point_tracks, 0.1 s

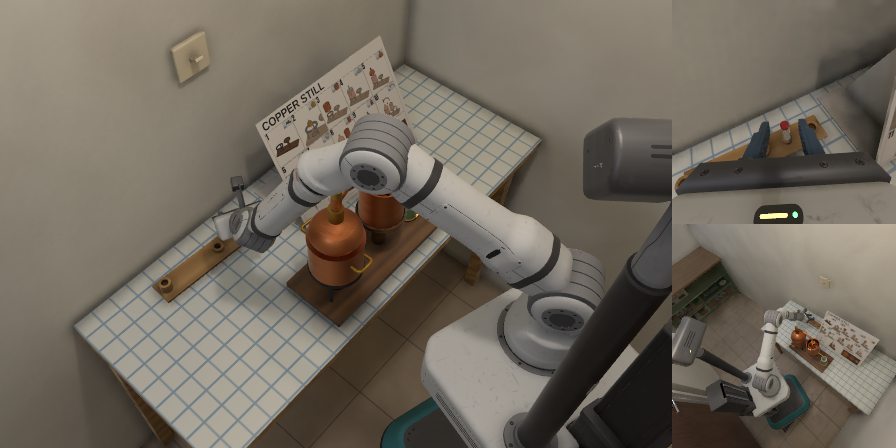R -231 -25 1449, -34 -17 92, 90 -34 27, 40. Base. Camera 1258, 0 -60 -80
0: (243.1, 221.2, 1.338)
1: (219.1, 216.6, 1.441)
2: (244.6, 207.6, 1.457)
base: (0.000, 0.000, 0.000)

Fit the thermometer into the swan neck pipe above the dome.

0: (242.2, 224.1, 1.364)
1: (219.0, 219.5, 1.467)
2: (244.0, 210.5, 1.483)
